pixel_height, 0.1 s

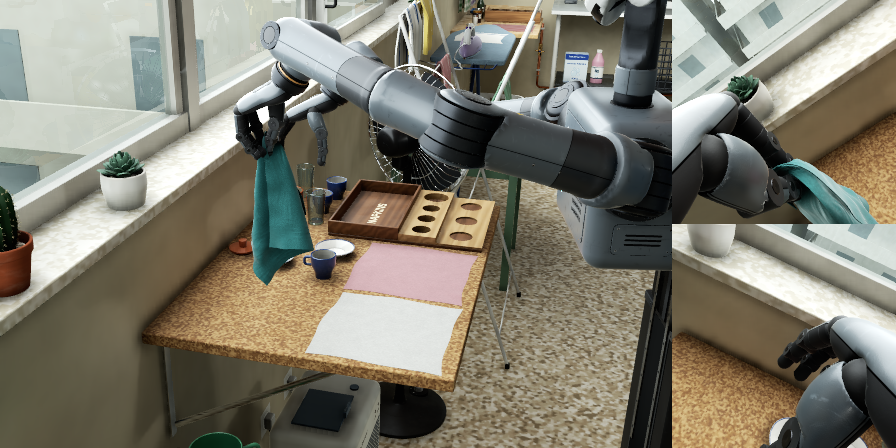R -74 510 1563, -8 96 -28, -96 0 27, 78, tips 17 0 123, 28 94 125, 6 94 124, -17 94 121. L -128 431 1378, 2 100 9, 96 1 -27, 0, tips 16 -39 124, 24 -50 125, 6 -45 123, -13 -48 121. Base. Camera 794, 0 39 92, 100 0 0

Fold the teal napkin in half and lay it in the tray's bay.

R300159274485500503501t499499500i500501499m500500500r500500500 L263140371t505465482i498521490m500508495r500500500 B500500500
